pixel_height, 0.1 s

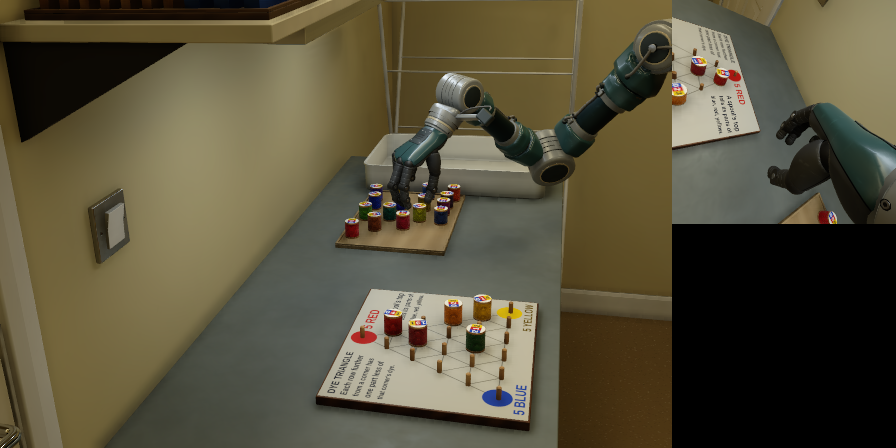R 138 530 1465, -4 100 -3, -86 -5 -51, 38, tips 15 20 124, 24 73 125, 6 73 125, -10 40 65, -22 40 59. Base. Camera 708, -1 37 93, 100 4 0

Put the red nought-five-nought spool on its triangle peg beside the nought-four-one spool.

R399190175501511500500t500500500i500499500m500500500l501499501 B500500500
